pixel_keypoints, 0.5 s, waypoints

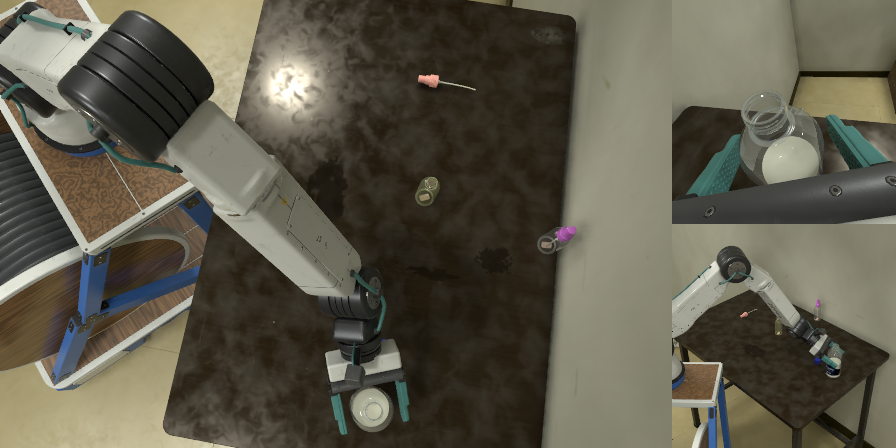R 60 312 907, 17 94 28, -98 19 -5, 90. Camera 1049, 0 -25 -97

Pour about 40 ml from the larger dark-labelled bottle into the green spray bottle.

R524689500567778500506797501
